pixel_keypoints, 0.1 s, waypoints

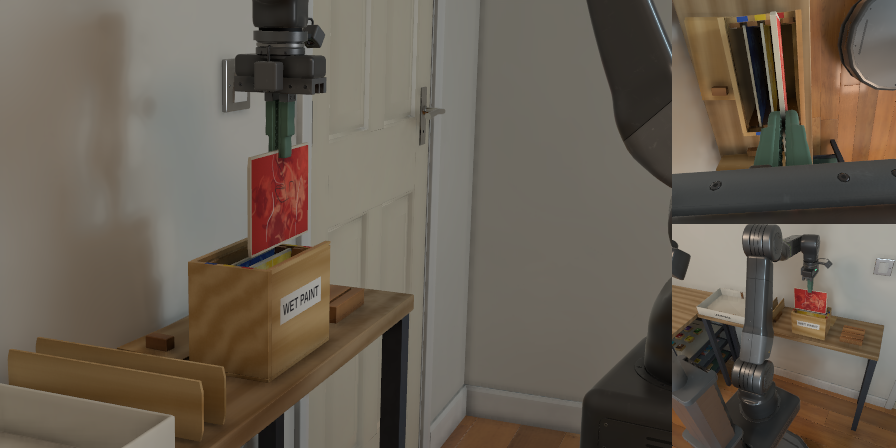R -73 -99 1351, -1 98 20, 92 9 -37, 3. Camera 460, 2 -98 -20

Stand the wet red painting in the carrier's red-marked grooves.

R443271503437408502450408504
